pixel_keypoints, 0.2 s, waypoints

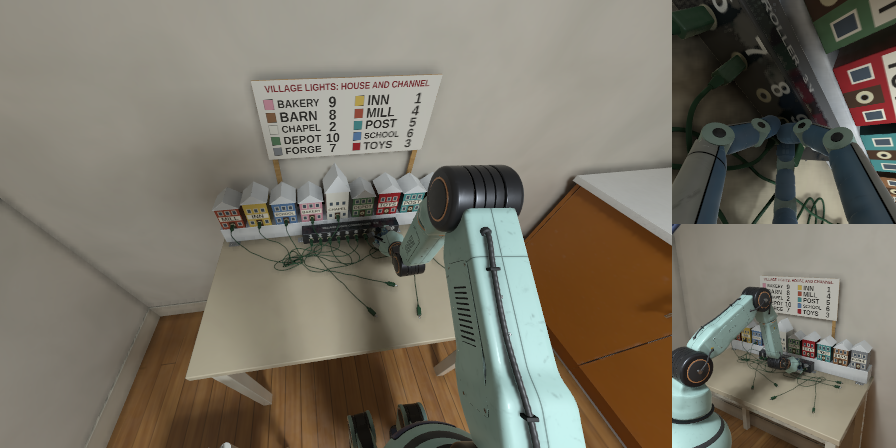R 188 40 896, -10 -30 95, 84 -54 -8, 2, tips 0 -12 145, 1 1 140, -11 8 145. Base. Camera 1503, 0 -70 -71

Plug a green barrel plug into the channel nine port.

R556531499541518500550509498t500492502i517509506m492502501
